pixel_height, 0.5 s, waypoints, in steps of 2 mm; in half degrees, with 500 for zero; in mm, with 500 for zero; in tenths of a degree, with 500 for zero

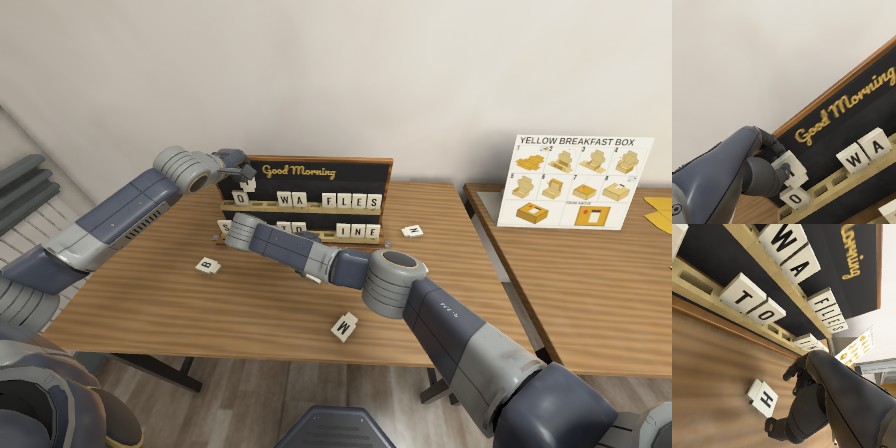R -68 565 386, 30 93 -20, 55 0 84, 38, tips 15 10 125, 15 83 126, 6 44 74, -10 40 66, -22 39 60. L -251 399 548, 1 93 37, -6 37 -93, 4, tips 16 -52 120, 20 -72 126, 4 -70 125, -10 -40 67, -21 -39 59. Base. Camera 1419, 0 72 69, 100 0 0

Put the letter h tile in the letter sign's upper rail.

R311264423499500499499t500500500i500500500m500500500r500500499l501500499 L245178508501501500496t500489494i500509499m500502500r500500500l500500500 B500500500
